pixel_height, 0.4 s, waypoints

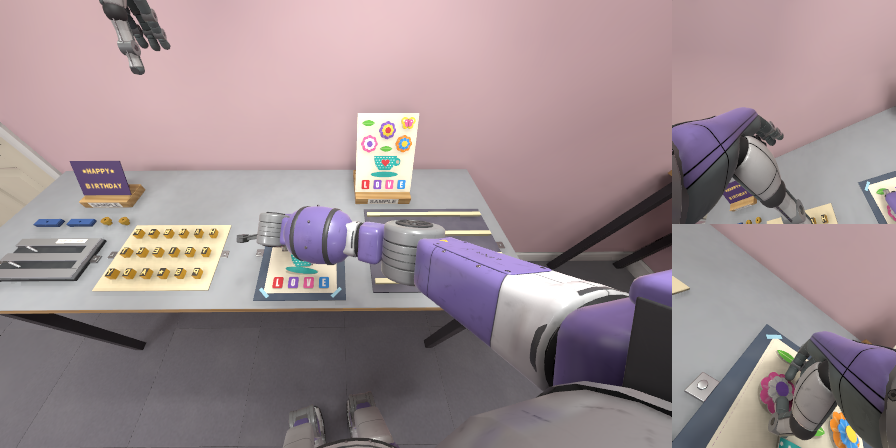R -152 587 400, 0 100 0, -1 0 100, 14, tips 17 27 106, 17 67 108, 6 44 74, -10 40 66. L -285 104 418, 0 100 0, 20 0 -98, 96, tips 15 12 123, 21 -106 124, 4 -106 125, -13 -107 122. Base. Head -11 52. Camera 595, 0 78 62, 100 0 0

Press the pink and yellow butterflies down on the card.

R285234037500500500501t500500500i500500500m500500500r500500500 L148050492
